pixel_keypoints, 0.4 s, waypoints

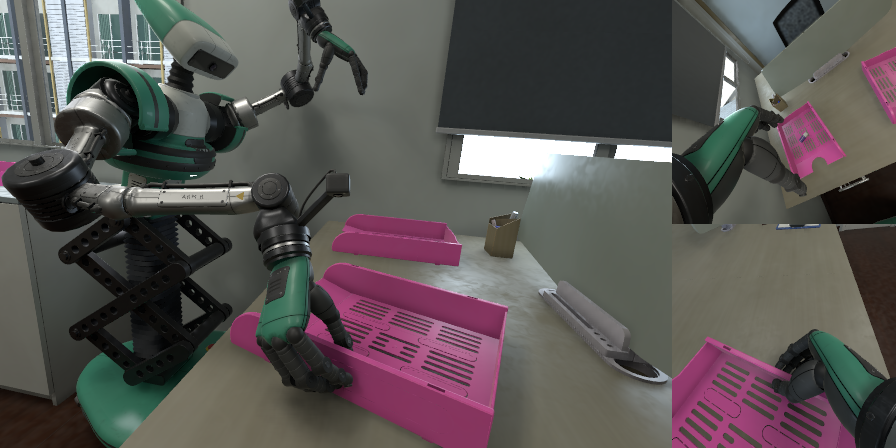R 7 164 364, 58 80 15, -37 43 -83, 12, tips 15 27 124, 21 55 125, 4 54 126, -13 56 121, -28 55 109. L 7 -351 838, -7 97 24, -98 -11 15, 96, tips 15 12 123, 21 -106 124, 4 -106 125, -13 -107 122, -28 -104 102. Camera 287, 7 -97 -24

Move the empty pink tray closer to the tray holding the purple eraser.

R440593501508706487502727515t503526492i499487495m500492497r501499499l500496500 L505219500
